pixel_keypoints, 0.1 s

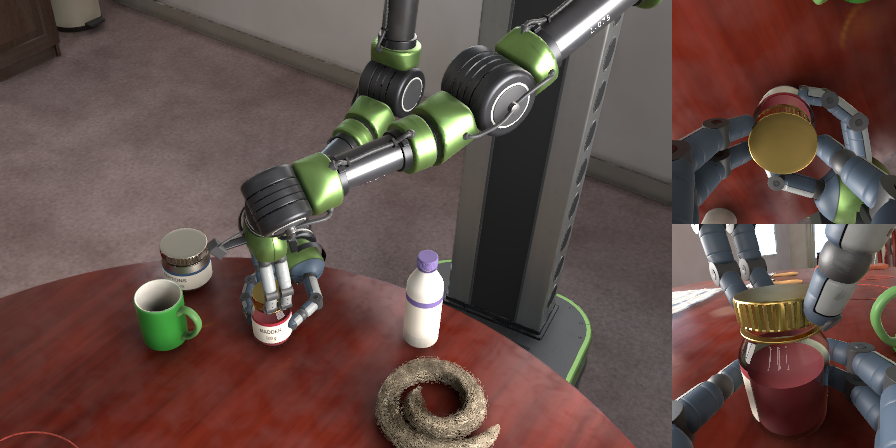R -99 144 1257, -31 71 -64, -95 -19 24, 53, tips 0 -34 144, 12 36 146, -12 36 146. L -102 101 1217, 0 77 64, -38 -59 71, 45, tips 0 32 145, 12 -30 147, -12 -30 147. Camera 950, 0 -77 -63

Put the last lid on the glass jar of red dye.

R463551500454640502420628499t500531490i500471492m500471492 L428508500427583496438615505t500499500i500501500m500501500
